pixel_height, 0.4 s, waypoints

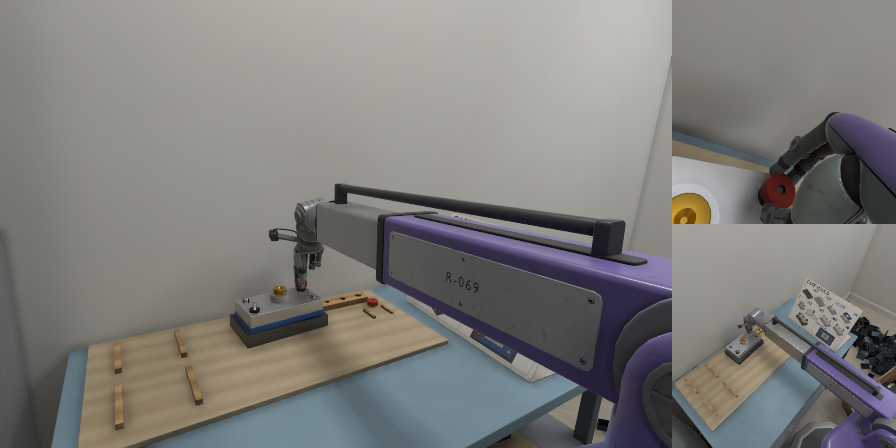R -77 367 911, -1 100 -1, -15 1 99, 23, tips 14 28 122, 24 65 123, 6 66 123, -8 28 69, -16 30 59. Base. Camera 473, 1 23 97, 100 -4 0

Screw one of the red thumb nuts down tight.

R300280105501598498485t503521493i498489497m500489496r500500496l500501498 B500500500
